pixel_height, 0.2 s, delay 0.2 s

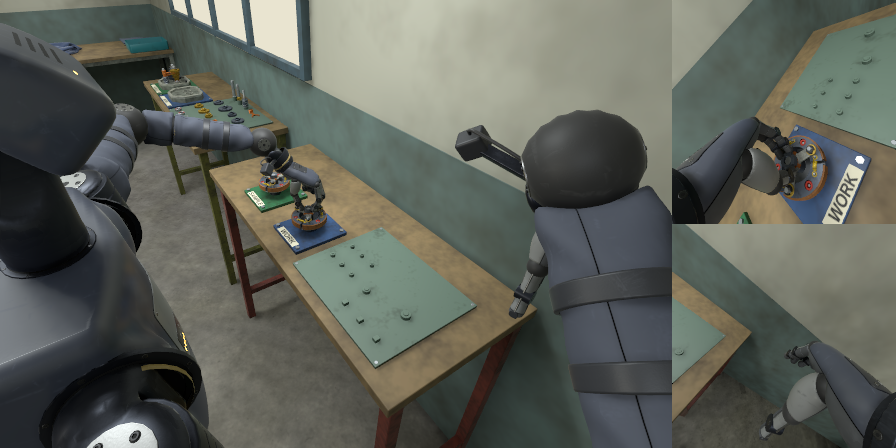R 248 316 304, 0 100 0, 83 0 56, 96, tips 15 -12 123, 21 106 124, 4 106 125, -13 107 122, -28 104 102. L -82 590 881, 2 100 0, -100 2 -4, 18, tips 15 -30 124, 24 -63 125, 5 -62 125, -10 -43 56, -22 -42 51. Base. Camera 672, 0 60 80, 100 0 0

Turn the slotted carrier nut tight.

R548285356t500500500 L307206081500572500485t501488496i498508498m501506498r500500500l500500500 B500500500
